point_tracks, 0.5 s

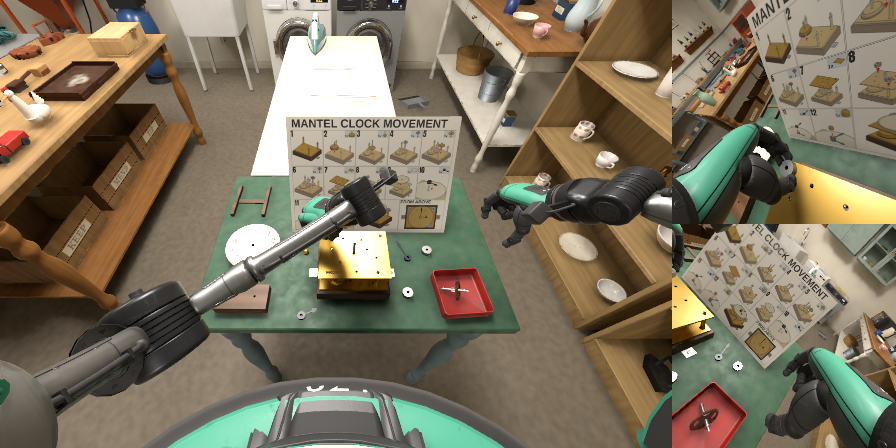R 330 6 574, -1 61 79, -26 -76 59, 39, tips 15 9 124, 15 84 125, 6 43 74, -10 41 66, -21 39 60. L -23 19 649, -1 62 79, 73 54 -42, 18, tips 15 -30 124, 23 -63 125, 6 -63 125, -10 -40 63, -21 -40 56. Base. Head 0 52. Camera 1489, 0 -62 -78
0: (527.8, 183.8, 0.480)
1: (504.5, 237.6, 0.557)
2: (487.2, 215.3, 0.592)
3: (0.015, 0.009, 0.124)
4: (0.015, 0.084, 0.125)
5: (0.006, 0.043, 0.074)
6: (-0.010, 0.041, 0.066)
7: (-0.021, 0.039, 0.060)
10: (323.5, 195.1, 0.555)
11: (330.8, 235.7, 0.641)
12: (319.2, 226.6, 0.657)
13: (0.015, -0.030, 0.124)
14: (0.023, -0.063, 0.125)
15: (0.006, -0.063, 0.125)
16: (-0.010, -0.040, 0.063)
17: (-0.021, -0.040, 0.056)
base: (0.000, 0.000, 0.000)
head: (0.002, 0.899)

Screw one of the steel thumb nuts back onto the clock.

0: (527.8, 183.7, 0.480)
1: (504.5, 237.6, 0.557)
2: (487.3, 215.4, 0.592)
5: (0.006, 0.043, 0.075)
10: (323.5, 195.2, 0.555)
11: (324.1, 235.0, 0.643)
12: (325.7, 227.3, 0.656)
13: (0.016, -0.042, 0.121)
14: (0.022, -0.057, 0.123)
15: (0.006, -0.057, 0.123)
16: (-0.010, -0.041, 0.058)
17: (-0.021, -0.041, 0.052)
head: (0.000, 0.898)
